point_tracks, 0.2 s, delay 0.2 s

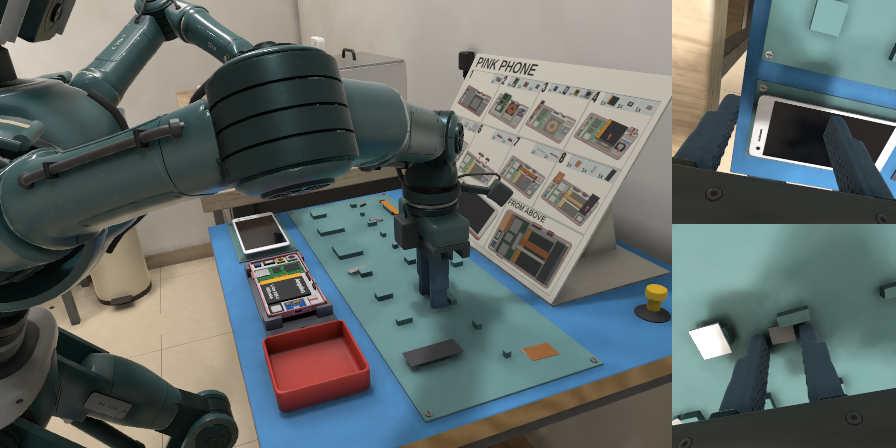R 128 90 676, 9 91 40, 26 37 -89, 25. L -115 -76 949, 9 91 41, 31 36 -88, 66. Base. Camera 376, -9 -91 -40
0: (430.5, 206.9, 0.628)
1: (424.6, 282.6, 0.696)
2: (439.1, 299.2, 0.656)
10: (263.6, 118.1, 0.900)
11: (277.8, 189.3, 0.911)
12: (268.5, 175.7, 0.987)
base: (0.000, 0.000, 0.000)

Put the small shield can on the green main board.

0: (430.4, 206.9, 0.628)
1: (425.0, 283.1, 0.695)
2: (438.6, 298.7, 0.657)
10: (263.6, 118.1, 0.900)
11: (277.8, 189.3, 0.911)
12: (268.6, 175.6, 0.987)
